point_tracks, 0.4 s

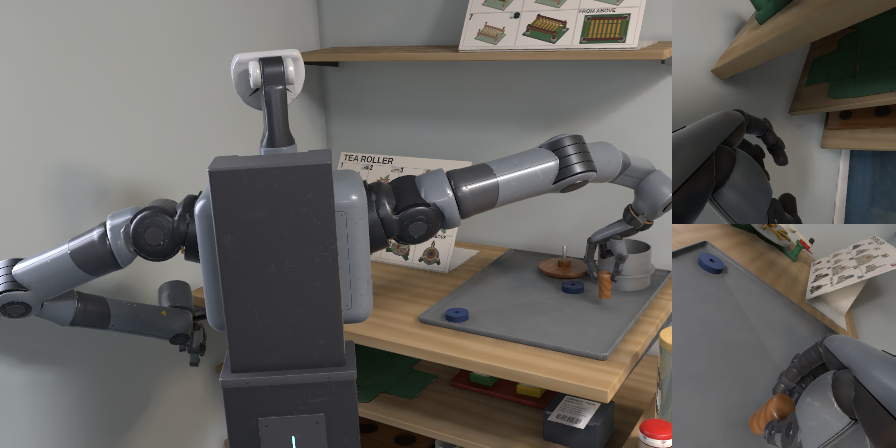R 598 111 1759, 6 96 27, -72 -15 68, 22, tips 16 26 123, 25 65 125, 6 65 124, -14 42 57. L -322 317 1842, 7 96 29, 10 28 -96, 16, tips 18 -24 107, 26 -69 109, 6 -44 75, -13 -40 67. Base. Camera 1530, -7 -96 -29
0: (605.9, 221.0, 1.727)
1: (613.2, 274.8, 1.745)
2: (595.1, 271.2, 1.774)
3: (0.016, 0.026, 0.123)
4: (0.025, 0.065, 0.125)
5: (0.006, 0.065, 0.124)
6: (-0.014, 0.042, 0.057)
10: (190.2, 311.5, 1.808)
11: (195.9, 362.6, 1.825)
12: (197.0, 355.8, 1.859)
13: (0.018, -0.024, 0.107)
14: (0.026, -0.069, 0.109)
15: (0.006, -0.044, 0.075)
16: (-0.013, -0.040, 0.067)
base: (0.000, 0.000, 0.000)

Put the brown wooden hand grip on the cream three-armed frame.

0: (586.0, 215.6, 1.733)
1: (590.7, 268.5, 1.757)
2: (578.6, 266.4, 1.774)
3: (0.020, 0.053, 0.114)
4: (0.024, 0.051, 0.120)
5: (0.006, 0.052, 0.119)
6: (-0.013, 0.042, 0.056)
10: (190.3, 311.4, 1.808)
11: (196.0, 362.6, 1.825)
12: (197.1, 355.7, 1.859)
14: (0.026, -0.068, 0.109)
15: (0.006, -0.044, 0.074)
